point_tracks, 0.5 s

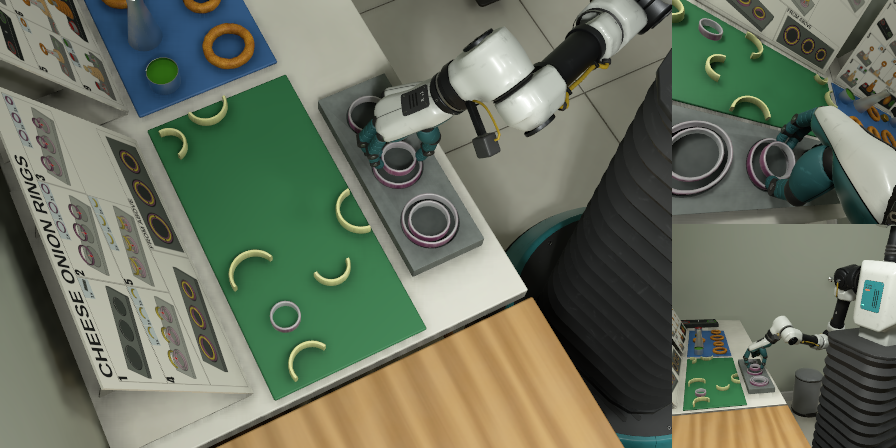R 89 -96 1378, -1 42 91, -100 6 -4, 43, tips 15 18 124, 24 76 125, 6 77 125, -10 42 56, -22 41 51. Base. Camera 2065, 1 -42 -91
0: (405.1, 108.9, 1.269)
1: (421.5, 152.8, 1.379)
2: (376.2, 155.3, 1.377)
3: (0.015, 0.018, 0.124)
4: (0.024, 0.076, 0.125)
5: (0.006, 0.077, 0.125)
6: (-0.010, 0.042, 0.056)
7: (-0.022, 0.041, 0.051)
base: (0.000, 0.000, 0.000)

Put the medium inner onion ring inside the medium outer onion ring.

0: (404.6, 111.5, 1.275)
1: (424.8, 155.1, 1.385)
2: (372.1, 157.7, 1.383)
3: (0.015, 0.014, 0.124)
4: (0.024, 0.082, 0.125)
5: (0.006, 0.082, 0.125)
6: (-0.011, 0.043, 0.056)
7: (-0.021, 0.041, 0.052)
